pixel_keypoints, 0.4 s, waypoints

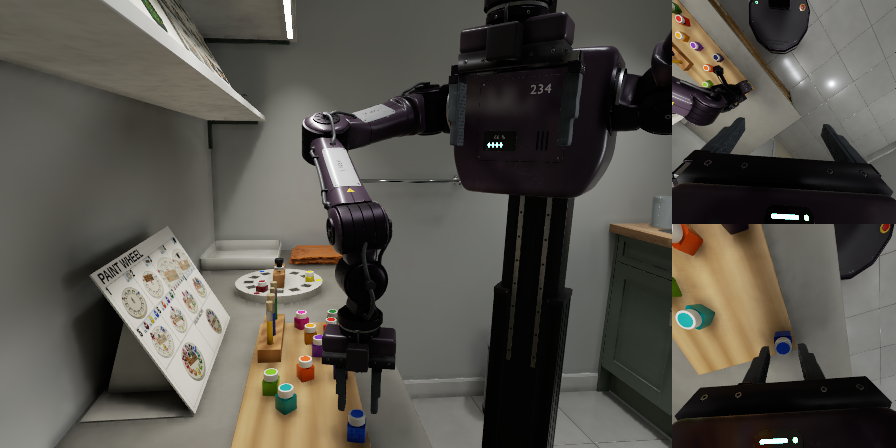R 35 284 657, -1 98 18, 99 3 -13, 40. L 200 -104 482, -1 98 18, 78 12 -61, 110. Base. Camera 470, 1 -98 -18

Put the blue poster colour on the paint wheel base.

R520676507501777506538782505 L677203500 B500500500
